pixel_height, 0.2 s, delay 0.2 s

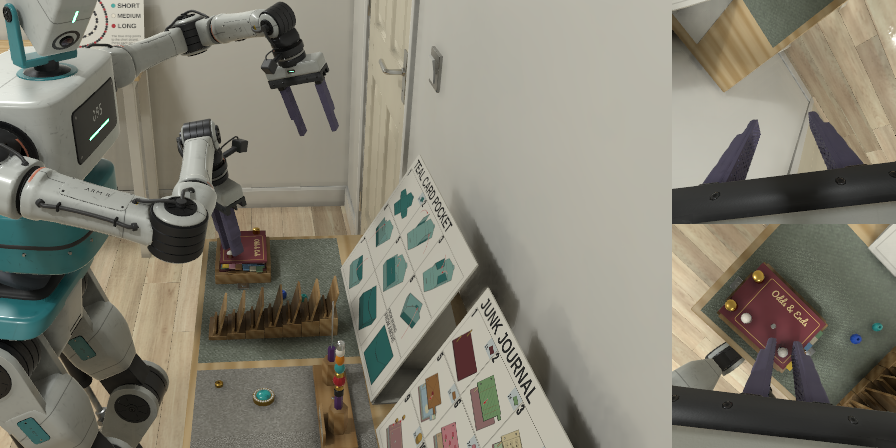R -193 792 1353, 17 97 15, 66 0 -75, 23. L -25 636 1627, 34 94 7, -89 30 34, 70. Base. Camera 865, 1 48 88, 100 -2 0

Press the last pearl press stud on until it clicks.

R229243079484500519477 L317126229 B500500500
